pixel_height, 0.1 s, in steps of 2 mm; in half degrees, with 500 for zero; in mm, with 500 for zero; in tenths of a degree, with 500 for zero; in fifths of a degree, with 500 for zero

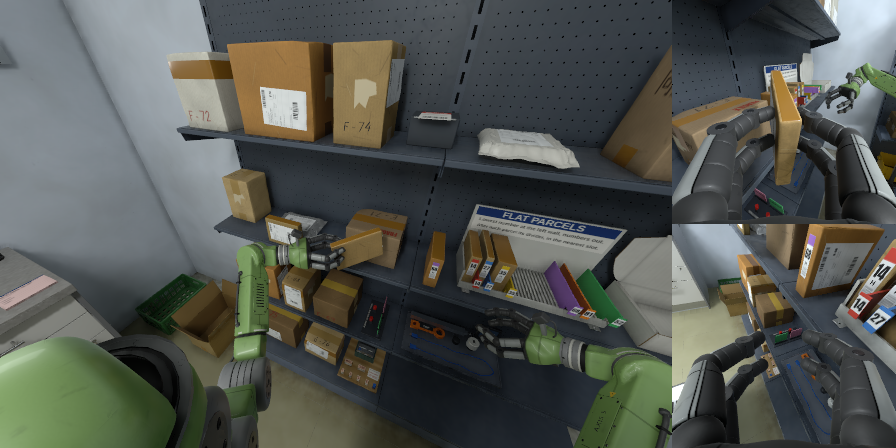R 414 574 348, -53 50 69, 74 -13 66, 40, tips 18 -28 147, 18 28 147, -18 28 147, -18 -28 146. L 10 448 518, 99 0 13, 13 10 -99, 18, tips 18 17 147, 18 -17 147, -18 -17 147, -18 17 146. Base. Head 23 34. Camera 1651, 0 56 83, 100 0 0

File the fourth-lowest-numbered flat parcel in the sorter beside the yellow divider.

R479326535506482502501t500500500i500500500m500500500r500500500 L350263585501518508486t500493498i500512496m500510497r500492497 B500500500 E499500
